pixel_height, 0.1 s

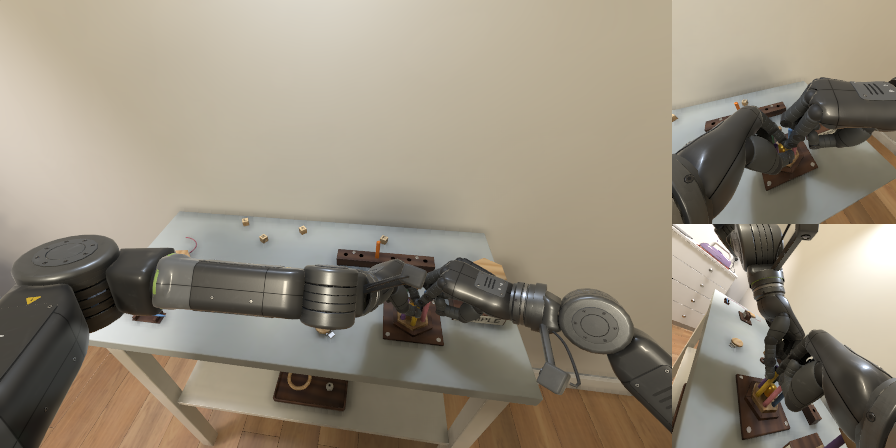R 141 439 311, -49 81 32, -69 -58 44, 0, tips 21 44 80, 17 50 125, 6 44 74, -9 33 67, -22 38 60. L 130 453 315, 57 82 -8, -21 5 -98, 0, tips 15 -36 124, 16 -55 126, 7 -44 66, -10 -41 59, -21 -40 54. Base. Head 8 31. Camera 527, -1 64 77, 100 2 0

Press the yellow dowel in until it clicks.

R421304080499500499500t500500500i501497499m500500501r499500500l500500500 L414305071500500500501t501493498i501507498m500500500r500500500l500501501 B500500500
